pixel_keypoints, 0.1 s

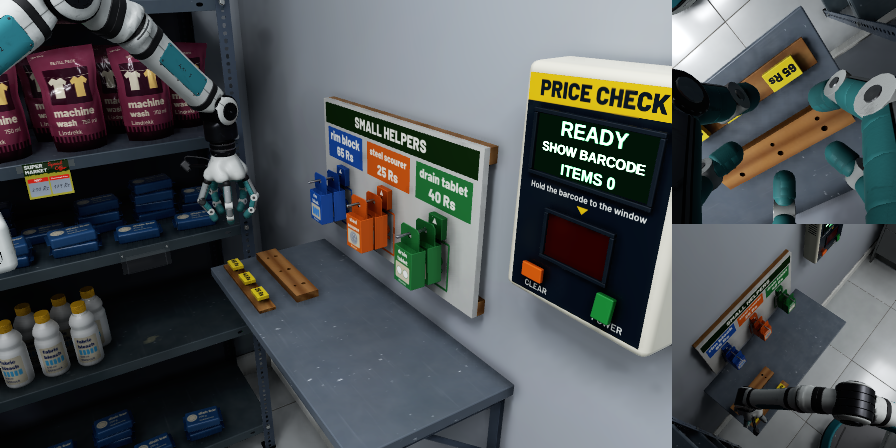R -259 -29 1333, 3 92 40, 88 -22 43, 63, tips 0 -40 146, 38 -12 147, 24 32 147, -23 32 146, -38 -12 146. Base. Camera 663, -3 -92 -40

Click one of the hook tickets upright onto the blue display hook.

R390423507378499505412487507t500500500i500500500m500500500r500500500l500500500 B500500500
